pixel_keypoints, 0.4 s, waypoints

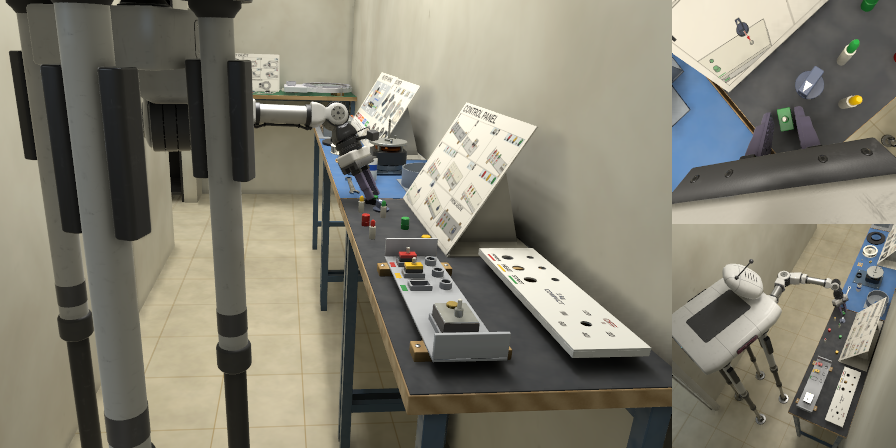R 95 -81 1439, 44 90 6, -42 27 -87, 30. Base. Camera 405, 3 -95 -32

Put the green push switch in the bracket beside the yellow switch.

R515391500536452491533454509 B500500500
